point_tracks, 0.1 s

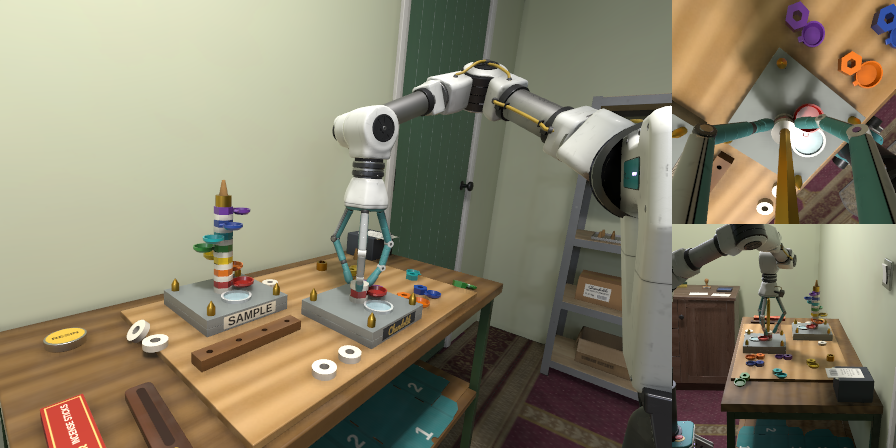R 46 113 667, -6 98 18, 82 16 -56, 32, tips 0 -22 199, 20 11 199, -20 12 199. Base. Camera 310, 7 -98 -18
0: (363.2, 220.3, 0.645)
1: (347.2, 277.0, 0.682)
2: (370.0, 283.6, 0.653)
3: (0.000, -0.022, 0.199)
4: (0.020, 0.011, 0.199)
5: (-0.020, 0.012, 0.199)
base: (0.000, 0.000, 0.000)

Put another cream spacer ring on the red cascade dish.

0: (363.9, 210.9, 0.641)
1: (347.1, 268.2, 0.679)
2: (371.5, 274.9, 0.648)
3: (0.000, -0.023, 0.199)
4: (0.021, 0.012, 0.199)
5: (-0.022, 0.013, 0.199)
